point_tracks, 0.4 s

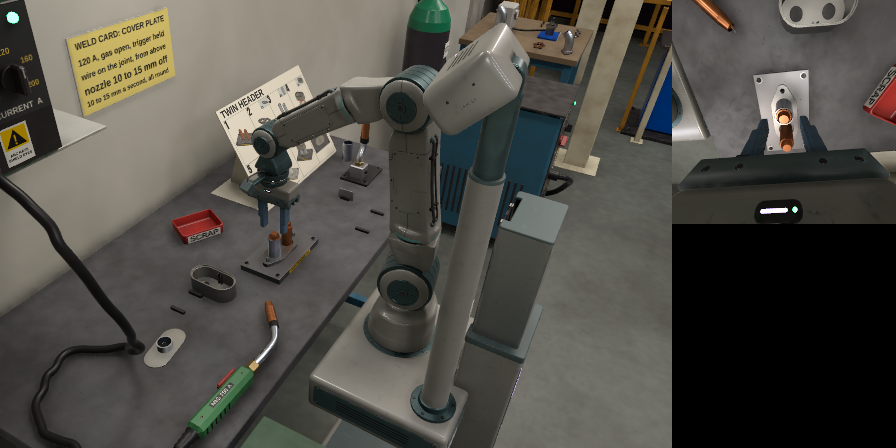R -146 1 1328, -5 81 58, -88 -31 36, 44. Base. Camera 892, 5 -81 -58
0: (272.3, 179.7, 1.259)
1: (284.7, 227.8, 1.317)
2: (261.6, 219.4, 1.340)
base: (0.000, 0.000, 0.000)

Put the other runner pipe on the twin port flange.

0: (272.1, 171.7, 1.247)
1: (284.6, 220.6, 1.305)
2: (261.3, 212.2, 1.328)
